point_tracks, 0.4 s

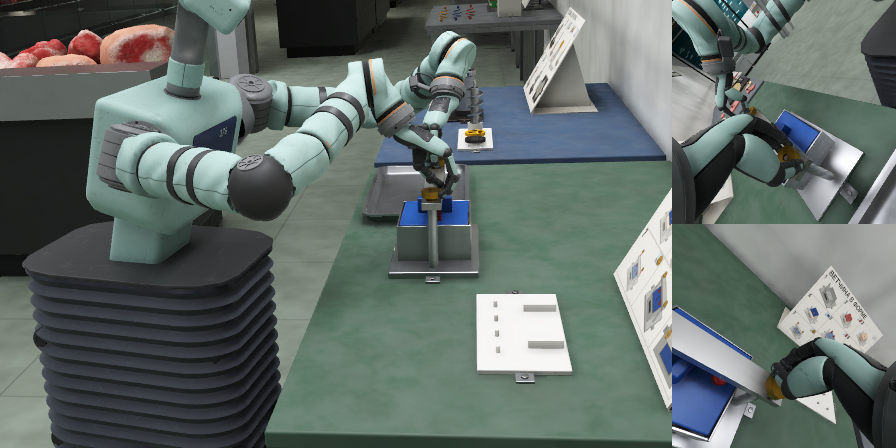R 158 -54 1455, 7 95 31, 93 5 -36, 0, tips 28 47 94, 19 53 104, 5 55 104. L 181 -118 1644, 6 95 31, 35 -31 88, 21, tips 19 -26 103, 19 -58 105, 4 -60 105. Base. Camera 558, -6 -95 -31
0: (429.8, 116.9, 1.417)
1: (426.4, 189.4, 1.458)
2: (438.3, 189.8, 1.451)
3: (0.028, 0.047, 0.094)
4: (0.019, 0.053, 0.104)
5: (0.005, 0.055, 0.104)
10: (432.2, 93.6, 1.607)
11: (436.5, 155.9, 1.662)
12: (430.9, 161.3, 1.626)
13: (0.019, -0.026, 0.103)
14: (0.019, -0.058, 0.105)
15: (0.004, -0.060, 0.105)
base: (0.000, 0.000, 0.000)

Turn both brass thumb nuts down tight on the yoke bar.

0: (428.1, 116.9, 1.416)
1: (424.7, 189.4, 1.457)
2: (436.6, 189.9, 1.450)
3: (0.017, 0.051, 0.093)
4: (0.018, 0.040, 0.100)
5: (0.004, 0.041, 0.098)
10: (433.6, 93.3, 1.607)
11: (437.3, 156.5, 1.655)
12: (433.7, 159.9, 1.633)
13: (0.018, -0.057, 0.087)
14: (0.017, -0.040, 0.099)
15: (0.004, -0.041, 0.097)
